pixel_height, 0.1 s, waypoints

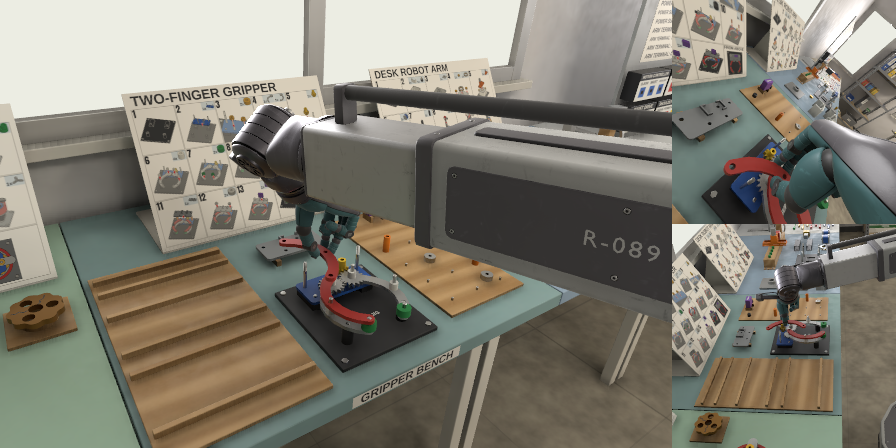R -3 408 673, 0 100 1, 72 0 69, 11, tips 15 34 121, 23 61 123, 6 61 122, -8 28 65, -17 31 57. Base. Camera 510, 2 48 88, 100 -5 0

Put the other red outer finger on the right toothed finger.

R386256091500500499489t501511497i499496499m500495498r500501497l501500501 B500500500
